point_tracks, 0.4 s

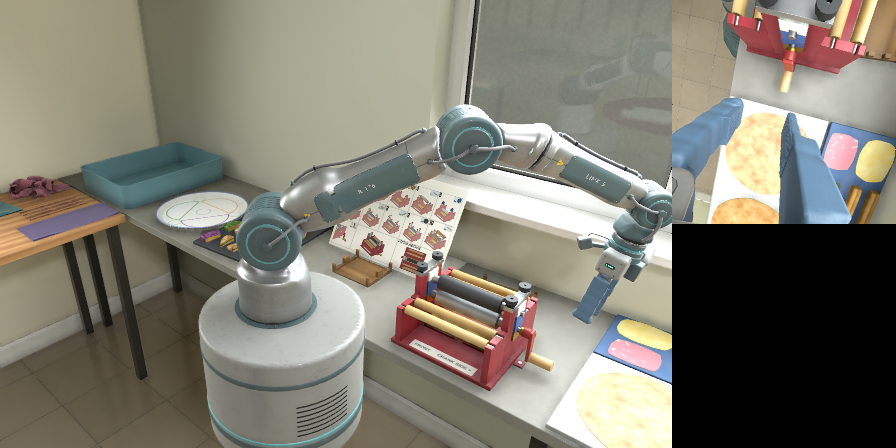R 537 177 1105, -22 86 46, 67 -20 71, 50. Base. Camera 838, 0 -90 -43
0: (617.0, 259.6, 1.051)
1: (584.8, 312.4, 1.080)
2: (595.8, 301.8, 1.130)
base: (0.000, 0.000, 0.000)

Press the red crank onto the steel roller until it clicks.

done
